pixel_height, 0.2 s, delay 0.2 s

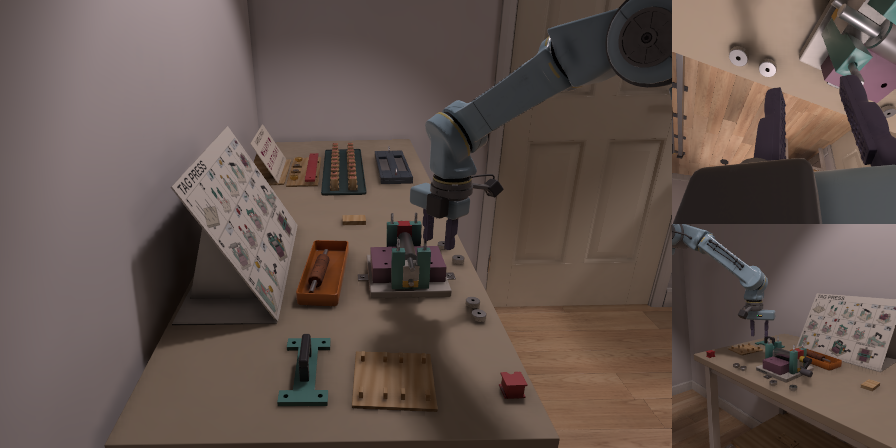R 185 393 792, -1 100 -1, -61 0 79, 39. Base. Camera 529, -1 41 91, 100 3 0

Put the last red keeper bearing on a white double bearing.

R471271119527463473500 B500500500
